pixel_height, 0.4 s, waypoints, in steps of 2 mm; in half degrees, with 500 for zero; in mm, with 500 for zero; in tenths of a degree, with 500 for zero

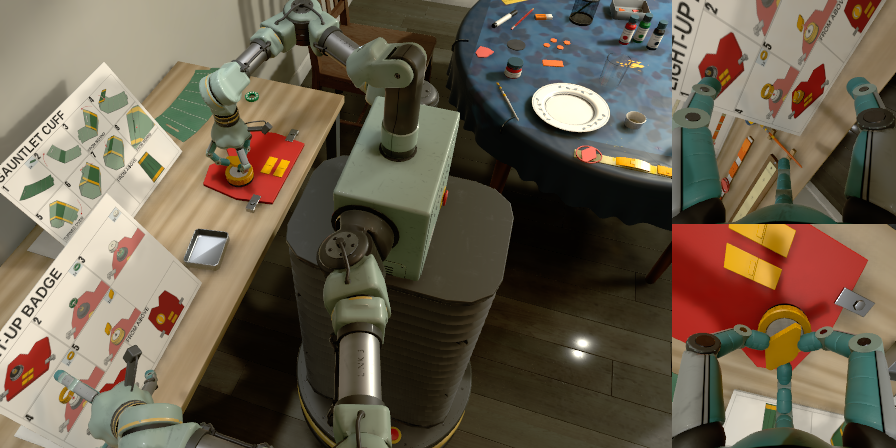R -270 1017 1008, 0 100 0, -44 0 -90, 33, tips 0 -25 133, 20 12 131, -21 13 132. L -396 891 338, -61 66 44, 73 24 64, 142, tips 0 82 147, 71 -41 147, -71 -41 147. Base. Camera 1876, -1 78 62, 100 1 0

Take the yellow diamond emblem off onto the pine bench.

R257119436500552500486t500508496i497494498m506493496 L103400493500500500500 B500500500
